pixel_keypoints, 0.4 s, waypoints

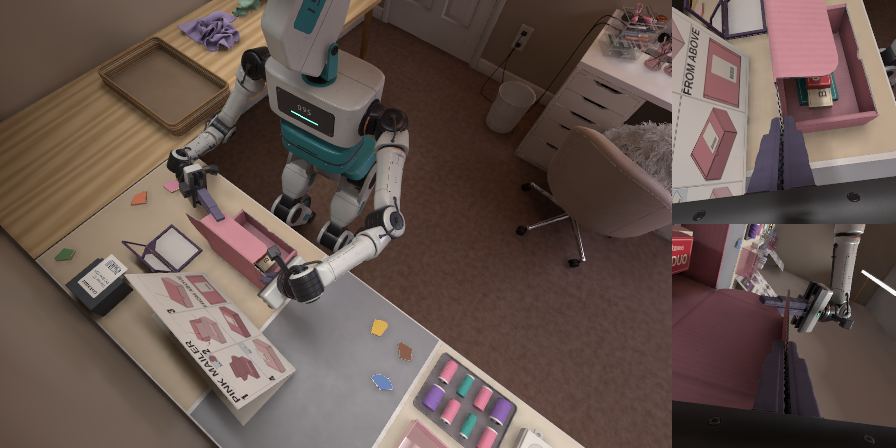R -326 -16 1041, 61 68 -41, 21 -63 -74, 2. L -188 148 999, -49 8 87, 62 -67 41, 2. Base. Camera 1132, 6 -48 -88

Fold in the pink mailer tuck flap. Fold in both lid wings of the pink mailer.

R363445491383490492382486497 L446584500431578498428583502 B500500500
